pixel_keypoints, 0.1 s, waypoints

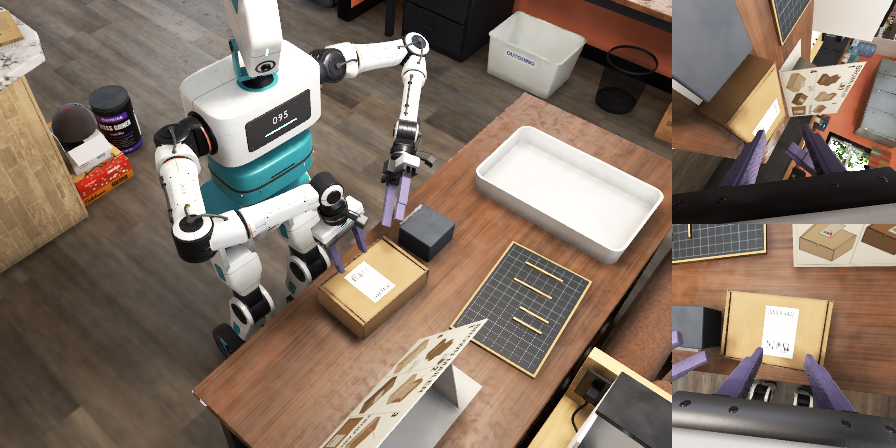R 38 84 1562, 23 62 75, -71 63 -31, 68. L 149 -12 1641, -17 94 -30, 39 -22 -89, 60. Base. Camera 1408, 0 -65 -76

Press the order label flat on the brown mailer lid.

R498497478523524481496562479 L562430500563487498547497502 B500500500
